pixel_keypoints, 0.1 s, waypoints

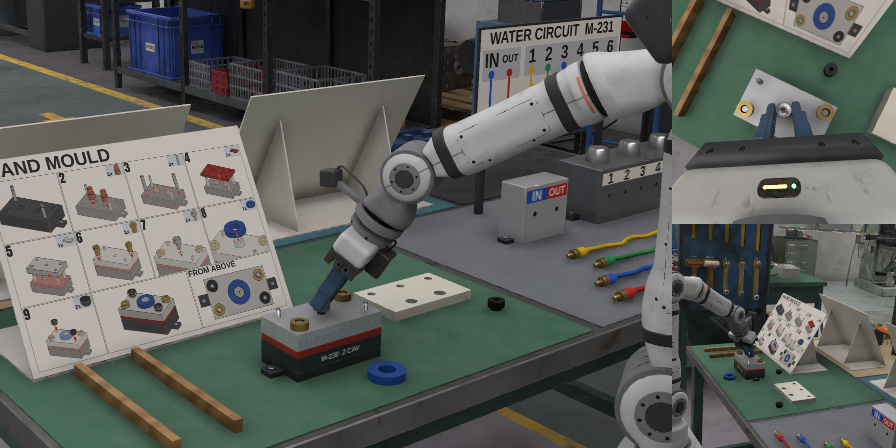R -16 99 1470, -51 74 43, 36 -27 89, 23. Base. Camera 624, 1 -95 -30

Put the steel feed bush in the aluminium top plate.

R533519502484619509490612495 B499500500
